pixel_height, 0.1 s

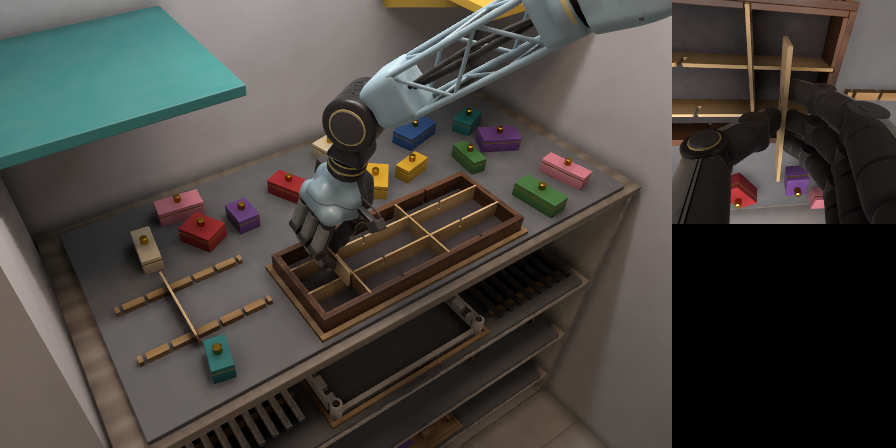R -14 686 698, -17 98 6, -82 -11 -57, 0, tips 0 -13 176, 30 9 178, 0 9 177, -30 8 178. Camera 793, 0 67 74, 100 0 0

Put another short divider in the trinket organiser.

R352238107500500499500t500519491i500489495m500493497r500489495
